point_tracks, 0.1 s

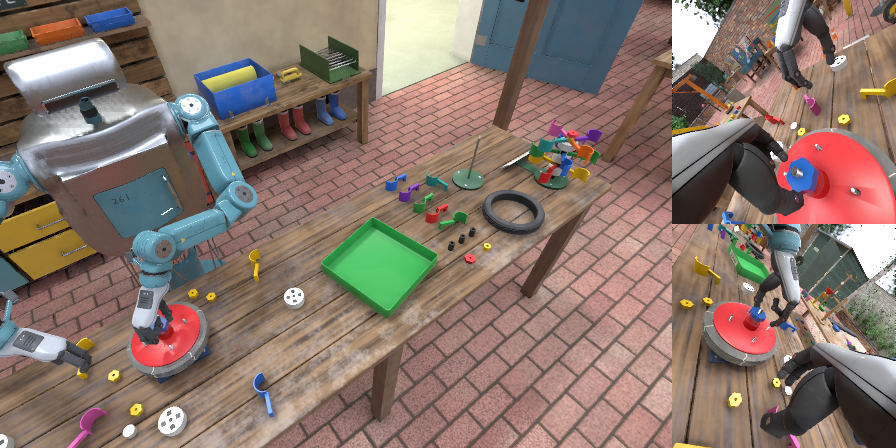R -602 314 834, 5 69 72, 98 9 -15, 51, tips 15 14 125, 24 80 125, 6 81 126. L -430 259 899, 5 68 73, 17 -73 67, 29, tips 10 -15 124, 15 -74 125, 6 -44 74. Base. Camera 946, -4 -69 -72
0: (36.3, 337.0, 0.747)
1: (56.2, 359.2, 0.839)
2: (83.7, 363.8, 0.829)
3: (0.015, 0.014, 0.125)
4: (0.024, 0.080, 0.125)
5: (0.006, 0.081, 0.126)
10: (137.8, 303.0, 0.812)
11: (164.3, 319.7, 0.916)
12: (154.6, 338.0, 0.883)
13: (0.010, -0.015, 0.124)
14: (0.015, -0.074, 0.125)
15: (0.006, -0.044, 0.074)
base: (0.000, 0.000, 0.000)

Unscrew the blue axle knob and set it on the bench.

0: (36.5, 336.4, 0.747)
1: (59.1, 359.1, 0.838)
2: (81.3, 362.8, 0.830)
3: (0.015, 0.020, 0.125)
4: (0.024, 0.074, 0.125)
5: (0.006, 0.074, 0.126)
10: (122.6, 304.1, 0.810)
11: (150.4, 321.5, 0.913)
12: (140.6, 338.9, 0.882)
13: (0.015, -0.017, 0.124)
14: (0.015, -0.075, 0.125)
